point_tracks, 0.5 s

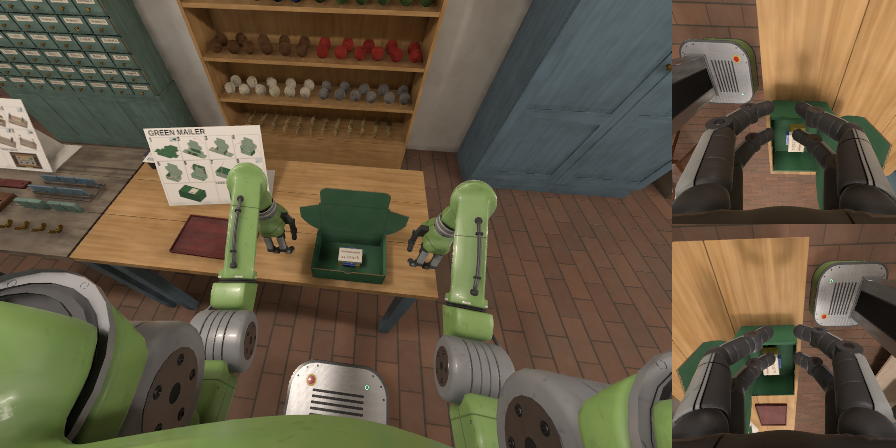R 231 89 706, -17 54 82, -12 82 -56, 22, tips 18 -19 146, 18 19 146, -18 19 147, -18 -19 147. L -146 53 732, 17 57 80, 11 -82 56, 22, tips 18 19 147, 18 -19 147, -18 -19 147, -18 18 146. Base. Camera 812, 0 -57 -82
0: (437.8, 233.0, 0.607)
1: (415.7, 248.0, 0.718)
2: (416.6, 261.0, 0.694)
3: (0.018, -0.019, 0.146)
4: (0.018, 0.019, 0.146)
5: (-0.018, 0.019, 0.147)
6: (-0.018, -0.019, 0.147)
10: (270.0, 217.1, 0.636)
11: (287.1, 235.0, 0.744)
12: (284.0, 247.3, 0.721)
13: (0.018, 0.019, 0.147)
14: (0.018, -0.019, 0.147)
15: (-0.018, -0.019, 0.147)
16: (-0.018, 0.018, 0.146)
base: (0.000, 0.000, 0.000)

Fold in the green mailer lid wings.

0: (439.1, 230.9, 0.600)
1: (416.5, 246.4, 0.711)
2: (417.5, 259.5, 0.687)
4: (0.018, 0.019, 0.147)
10: (269.4, 215.1, 0.629)
11: (286.8, 233.4, 0.737)
12: (283.6, 245.8, 0.714)
16: (-0.018, 0.019, 0.147)
